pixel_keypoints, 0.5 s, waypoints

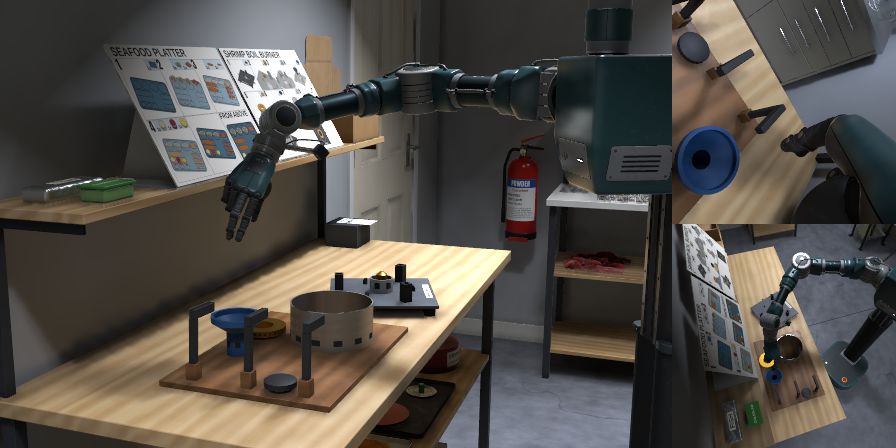R -179 3 1641, -30 89 35, -22 30 -93, 96, tips 15 -12 123, 23 101 126, 7 106 125, -10 41 66, -21 39 60. Base. Camera 1390, 0 -98 -19

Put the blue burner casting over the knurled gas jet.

R408445485409524480378542481t500500500i500504498m500500500l500500500 B500500500
